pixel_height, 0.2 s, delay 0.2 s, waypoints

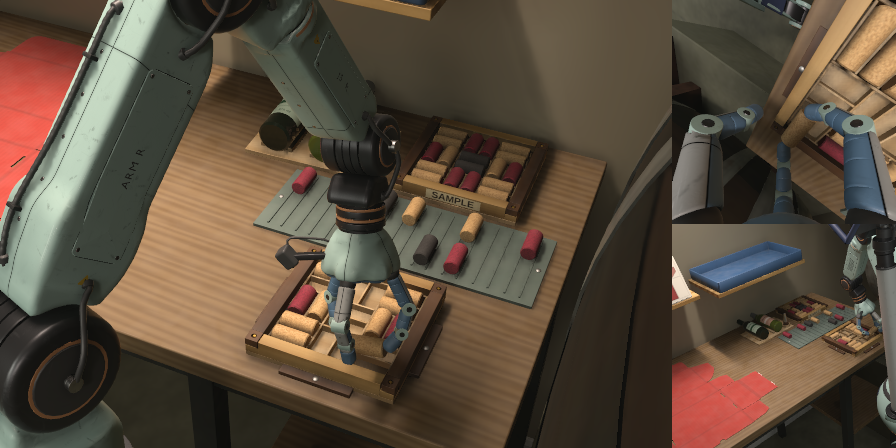R 56 844 820, 3 92 -38, 43 33 84, 55, tips 0 -35 147, 30 17 147, -31 18 146. Base. Camera 915, 2 62 78, 100 -3 0

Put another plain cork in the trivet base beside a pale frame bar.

R359347060500500500486t500500499i495499499m504499499 B500501500
